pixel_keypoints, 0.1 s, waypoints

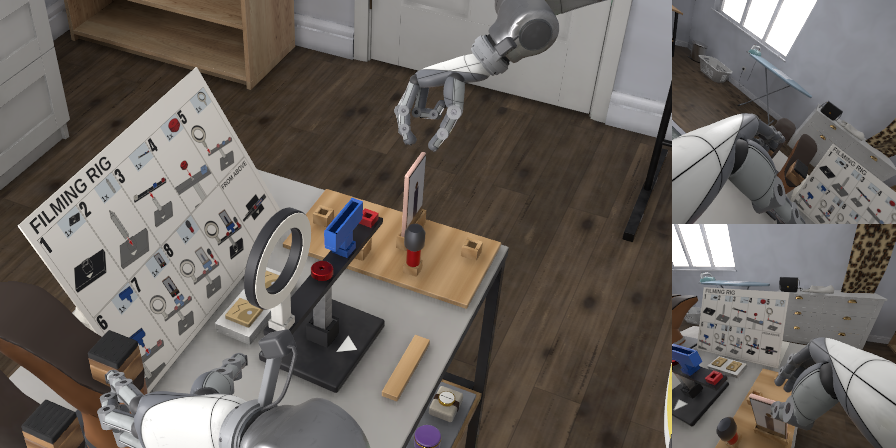R 134 -132 1512, -24 96 17, -90 -29 33, 22, tips 15 32 134, 26 69 135, 7 70 136, -11 43 72. L -157 147 968, -15 -26 96, 97 -24 9, 104, tips 9 10 133, 25 -112 135, 6 -113 135, -11 -113 131. Base. Camera 1072, 0 -76 -65

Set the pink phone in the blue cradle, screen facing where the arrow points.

R603273502594391503572382502t500500500i500500500m500499500r500500500 L340802500402696500280743500t500500500m500500500 B500500500
